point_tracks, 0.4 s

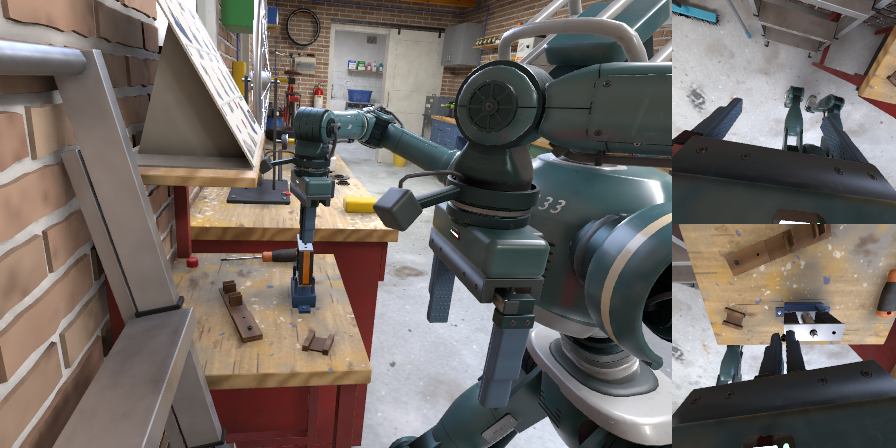R -57 22 821, -9 95 31, -35 -32 88, 8. L 114 109 383, -6 95 32, -13 -32 94, 110. Base. Camera 444, 6 -95 -32
0: (309.5, 173.3, 0.784)
1: (307.4, 236.8, 0.809)
2: (303.3, 231.9, 0.833)
10: (484.8, 217.5, 0.345)
11: (435.8, 307.2, 0.444)
12: (496.5, 394.4, 0.322)
base: (0.000, 0.000, 0.000)

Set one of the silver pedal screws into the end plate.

0: (308.2, 173.5, 0.797)
1: (307.4, 235.2, 0.826)
2: (304.1, 231.8, 0.843)
10: (485.1, 217.3, 0.345)
11: (436.1, 307.0, 0.444)
12: (496.8, 394.1, 0.322)
